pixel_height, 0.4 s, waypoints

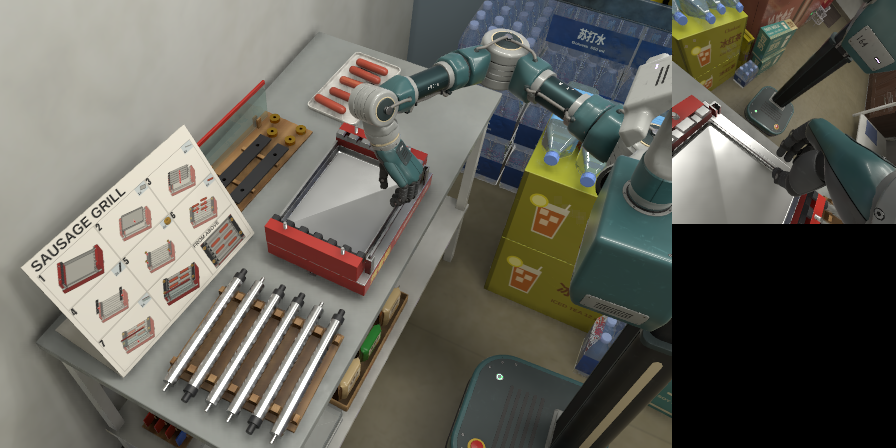R 124 1029 892, -25 97 8, 88 26 -41, 16, tips 15 32 124, 21 63 125, 4 62 125, -12 62 121, -28 65 109. Base. Camera 1196, 1 79 61, 100 -1 0

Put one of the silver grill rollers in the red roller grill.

R392187166500500500501t500500500i500500500r500500500l500500500 B510516507
